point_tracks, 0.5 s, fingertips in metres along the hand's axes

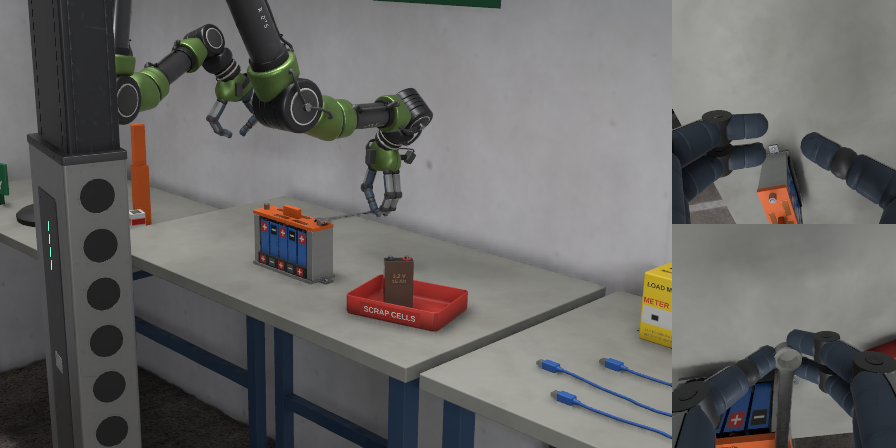R 94 -34 2207, -8 97 21, 63 21 -75, 8, tips 0 -13 144, 12 11 146, -12 14 145. L -242 -210 2409, 0 96 27, 91 -11 40, 22, tips 0 20 130, 12 -19 131, -12 -19 131. Base. Camera 708, 0 -96 -27
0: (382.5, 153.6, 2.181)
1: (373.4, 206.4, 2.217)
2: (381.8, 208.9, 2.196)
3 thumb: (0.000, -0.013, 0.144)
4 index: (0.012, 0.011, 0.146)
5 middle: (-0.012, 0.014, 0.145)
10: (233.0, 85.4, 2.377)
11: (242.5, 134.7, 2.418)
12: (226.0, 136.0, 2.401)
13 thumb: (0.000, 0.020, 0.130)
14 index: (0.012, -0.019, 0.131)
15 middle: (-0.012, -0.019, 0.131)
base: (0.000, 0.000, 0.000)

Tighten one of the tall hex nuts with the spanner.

0: (396.8, 161.5, 2.107)
1: (389.0, 215.4, 2.146)
2: (391.2, 217.9, 2.127)
3 thumb: (0.000, 0.012, 0.131)
4 index: (0.012, -0.005, 0.139)
5 middle: (-0.012, -0.010, 0.133)
10: (232.9, 85.3, 2.377)
11: (242.4, 134.7, 2.418)
12: (225.8, 136.0, 2.401)
